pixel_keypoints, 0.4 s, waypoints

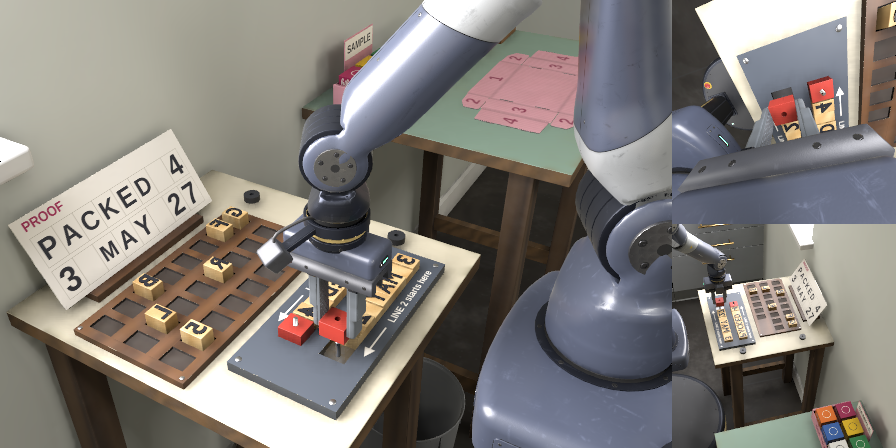R 2 110 792, 1 82 57, -86 -29 42, 33. Base. Camera 607, -1 -82 -57

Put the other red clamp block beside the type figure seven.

R500520504517654506484634501 B500500500
